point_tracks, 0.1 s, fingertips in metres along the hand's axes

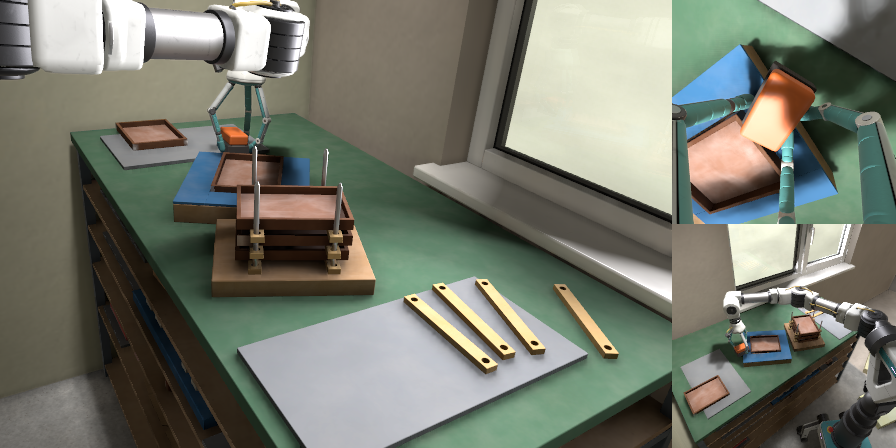R -214 -173 1292, -12 93 34, 85 -8 52, 40, tips 0 -44 198, 14 12 196, -12 12 195. Base. Camera 1290, 8 -89 -44
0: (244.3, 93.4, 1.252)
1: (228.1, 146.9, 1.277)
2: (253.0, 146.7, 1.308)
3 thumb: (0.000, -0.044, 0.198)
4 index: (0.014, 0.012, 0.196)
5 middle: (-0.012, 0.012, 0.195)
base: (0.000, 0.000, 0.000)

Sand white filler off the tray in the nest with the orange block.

0: (238.0, 92.4, 1.245)
1: (225.3, 146.3, 1.274)
2: (244.0, 146.1, 1.298)
3 thumb: (0.000, -0.005, 0.189)
4 index: (0.013, -0.010, 0.192)
5 middle: (-0.015, -0.010, 0.192)
